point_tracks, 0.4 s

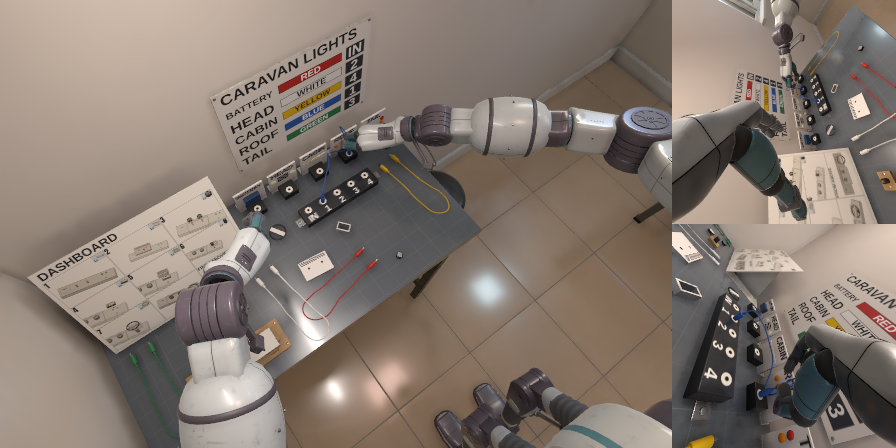R 57 -227 1210, -41 -5 91, -91 7 -41, 8, tips 24 37 133, 26 78 135, 8 54 93. L -205 60 834, -49 4 87, -54 77 -34, 119, tips 21 14 152, 30 -130 154, 6 -130 154. Base. Camera 1911, 0 -40 -92
0: (375.6, 138.3, 1.101)
1: (359.1, 144.0, 1.216)
2: (350.3, 143.9, 1.204)
3: (0.024, 0.037, 0.133)
4: (0.026, 0.078, 0.135)
5: (0.008, 0.054, 0.093)
10: (250.7, 254.7, 0.730)
11: (209.0, 281.9, 0.811)
12: (252.7, 226.2, 0.858)
13: (0.021, 0.014, 0.152)
14: (0.030, -0.130, 0.154)
15: (0.006, -0.130, 0.154)
base: (0.000, 0.000, 0.000)

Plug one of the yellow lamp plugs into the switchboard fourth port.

0: (384.1, 136.2, 1.080)
1: (366.1, 145.0, 1.195)
2: (357.7, 141.0, 1.183)
3: (0.024, 0.037, 0.134)
4: (0.026, 0.079, 0.135)
5: (0.009, 0.054, 0.094)
10: (250.9, 254.5, 0.729)
11: (209.1, 281.9, 0.810)
12: (252.8, 226.0, 0.857)
13: (0.021, 0.013, 0.152)
